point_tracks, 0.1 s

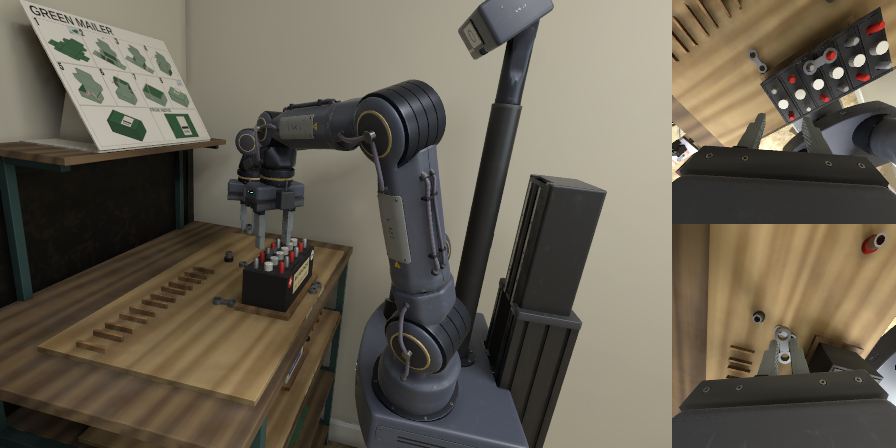R -235 5 1041, -10 95 28, 98 5 19, 15. L -130 34 801, -10 95 29, 75 -12 65, 52. Base. Camera 449, 10 -95 -29
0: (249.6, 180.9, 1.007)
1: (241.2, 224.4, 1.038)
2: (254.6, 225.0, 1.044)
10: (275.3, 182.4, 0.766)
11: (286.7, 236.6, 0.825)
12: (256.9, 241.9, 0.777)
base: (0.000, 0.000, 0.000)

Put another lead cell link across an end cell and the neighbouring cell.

0: (265.2, 176.1, 0.965)
1: (257.9, 221.5, 0.999)
2: (268.6, 222.5, 0.999)
10: (276.0, 187.8, 0.721)
11: (283.9, 242.1, 0.792)
12: (260.2, 254.1, 0.719)
